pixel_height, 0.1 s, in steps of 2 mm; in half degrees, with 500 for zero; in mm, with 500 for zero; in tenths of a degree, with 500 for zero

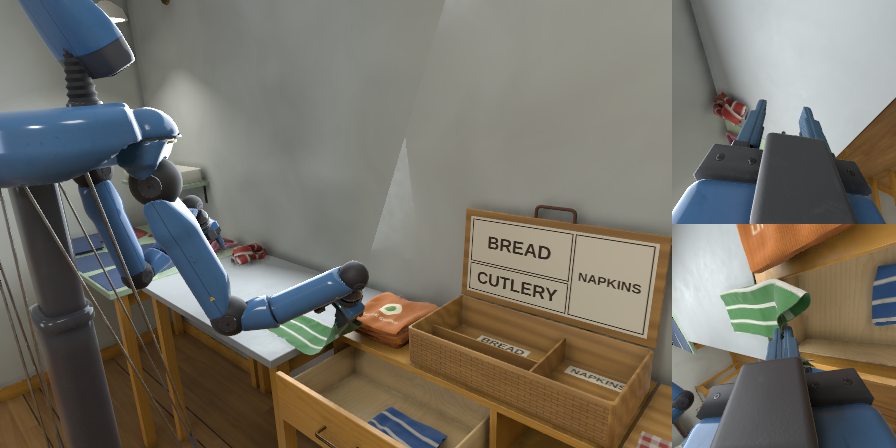R -30 627 1229, -19 82 54, 58 54 -61, 3. L -508 566 1770, 18 91 38, -68 39 -62, 49. Base. Camera 1547, -2 27 96, 100 7 0

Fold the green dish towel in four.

R337316465492500491497 L215249491 B500500500
